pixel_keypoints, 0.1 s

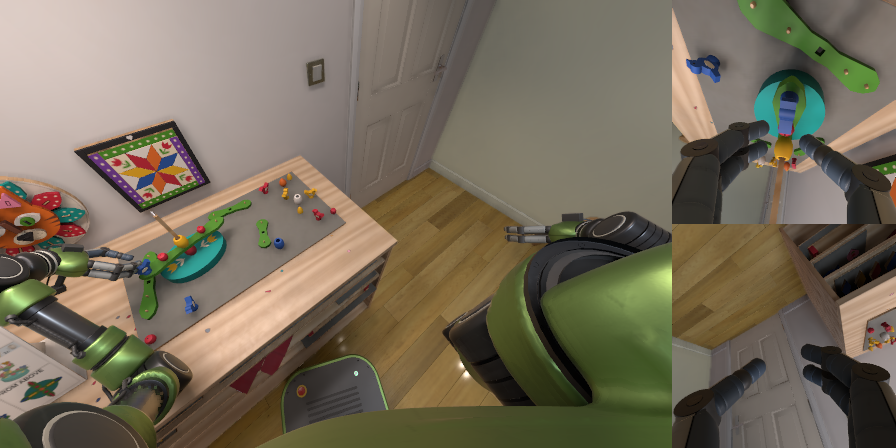R 502 23 619, -32 1 95, -94 9 -32, 35, tips 0 -27 146, 12 25 147, -12 26 147. L -570 105 617, 42 17 89, -77 -45 45, 30, tips 0 24 145, 12 -23 147, -12 -23 147. Base. Camera 718, 0 -60 -80

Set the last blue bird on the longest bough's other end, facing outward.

R736513501685510498673512503t500500500i500501500m500500500 L228552496291549494296560500t500500500i500500500m500500500 B500500500
